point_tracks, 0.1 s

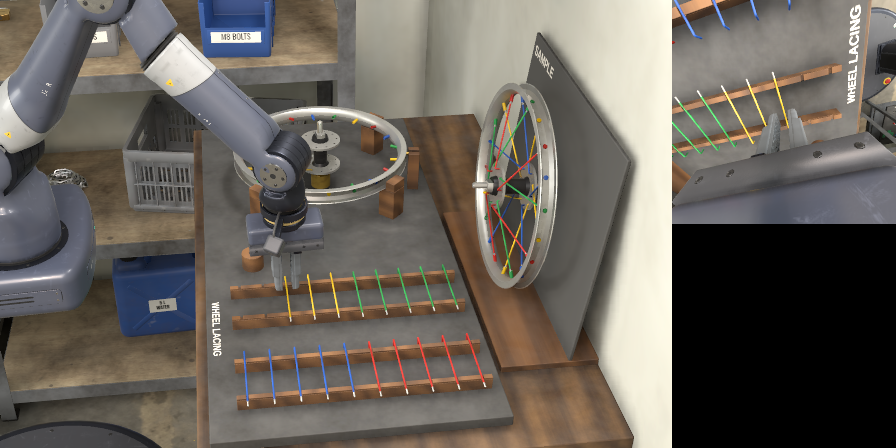R -76 87 1587, 0 78 62, -99 10 -13, 14. Base. Camera 1036, 0 -83 -56
0: (283.4, 218.0, 1.513)
1: (296.7, 277.9, 1.590)
2: (274.7, 280.3, 1.585)
base: (0.000, 0.000, 0.000)

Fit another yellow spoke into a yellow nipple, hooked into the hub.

0: (284.1, 223.4, 1.512)
1: (297.3, 283.2, 1.588)
2: (275.3, 285.0, 1.585)
